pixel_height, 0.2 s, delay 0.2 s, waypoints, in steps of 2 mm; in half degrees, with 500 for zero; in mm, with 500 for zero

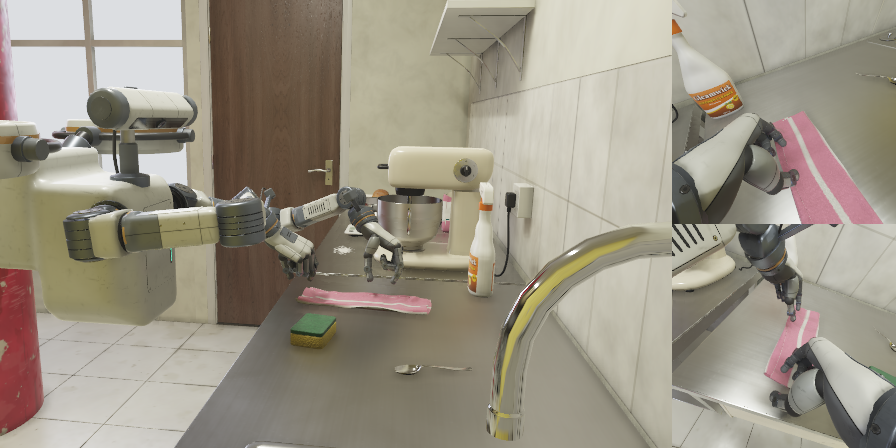R -79 373 1256, 6 94 34, 98 1 -22, 19, tips 15 23 124, 15 70 125, 7 43 74, -10 40 66, -21 39 59. L 115 370 1240, -13 89 -43, -97 -2 25, 24, tips 15 -19 124, 15 -74 125, 6 -43 74, -10 -40 66, -21 -39 60. Camera 1333, 0 19 98, 100 -2 0

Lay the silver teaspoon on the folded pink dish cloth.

R311273490493521500499t500500500m500500501r499500500l501500499 L383268489500500500501t500500499i500500500m500500499r500500500l500500500
